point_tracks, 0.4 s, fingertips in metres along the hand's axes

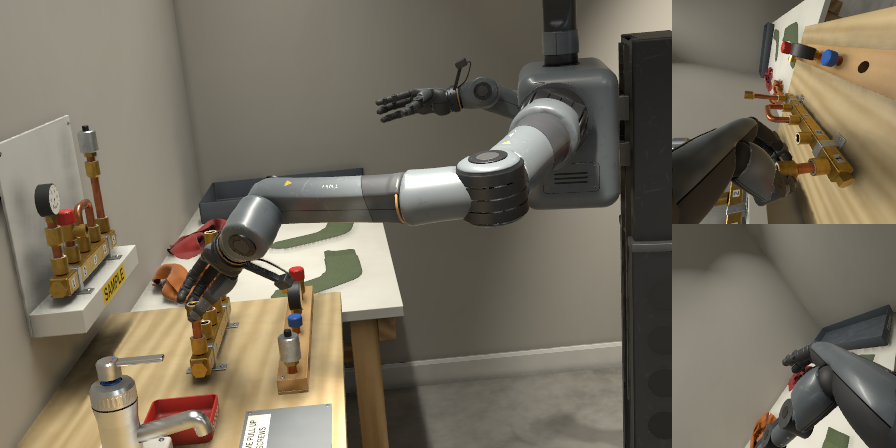R 140 -280 2020, -86 39 -33, -44 -23 87, 96, tips 17 -13 122, 29 106 123, 6 107 125, -18 107 121. L -228 140 1362, -58 79 20, 5 28 -96, 18, tips 17 -30 123, 25 -65 125, 6 -64 125, -14 -59 121. Base. Camera 579, -10 -96 -25
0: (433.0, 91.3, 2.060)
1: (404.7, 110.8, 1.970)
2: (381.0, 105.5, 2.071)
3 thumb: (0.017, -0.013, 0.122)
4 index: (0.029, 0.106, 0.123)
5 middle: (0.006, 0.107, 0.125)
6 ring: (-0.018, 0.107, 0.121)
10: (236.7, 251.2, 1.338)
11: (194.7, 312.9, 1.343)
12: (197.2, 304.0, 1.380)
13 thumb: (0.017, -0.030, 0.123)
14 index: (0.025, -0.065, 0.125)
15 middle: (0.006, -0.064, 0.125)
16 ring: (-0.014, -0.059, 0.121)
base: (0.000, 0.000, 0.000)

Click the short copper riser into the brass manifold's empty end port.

0: (432.9, 91.3, 2.060)
1: (404.7, 110.8, 1.970)
2: (380.9, 105.5, 2.071)
10: (236.3, 249.4, 1.337)
11: (194.1, 311.6, 1.341)
12: (196.9, 302.0, 1.381)
13 thumb: (0.017, -0.028, 0.124)
14 index: (0.025, -0.067, 0.125)
15 middle: (0.006, -0.066, 0.125)
16 ring: (-0.014, -0.061, 0.121)
